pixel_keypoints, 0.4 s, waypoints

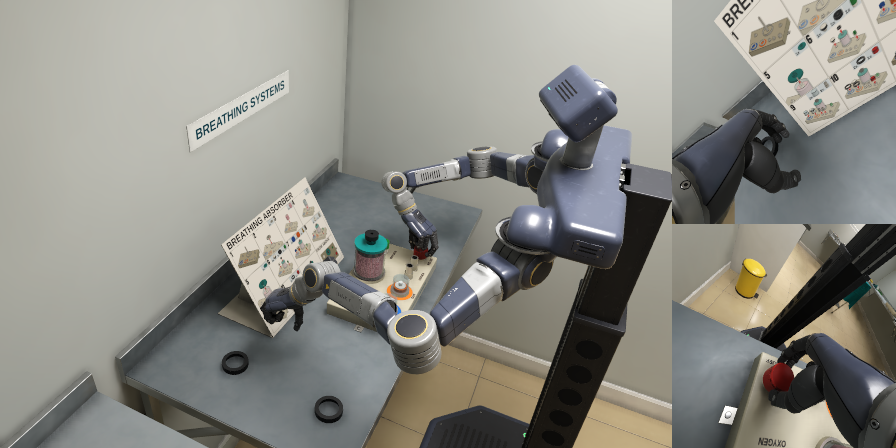R 271 78 1733, -3 83 56, 80 36 -49, 40, tips 15 19 125, 24 74 126, 6 74 126, -10 40 66, -21 39 59. L -133 253 1409, -3 83 56, 89 27 -36, 53, tips 15 -12 124, 23 -80 125, 6 -81 126, -10 -40 66, -21 -39 60. Base. Camera 1928, 3 -83 -56

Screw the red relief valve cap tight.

R588488500580530500588540500t501519496i499491498m500493498r500500497l501500497 L447591500459650501437638499t500500500i500500500m500499500r500500499l500500500 B500500500
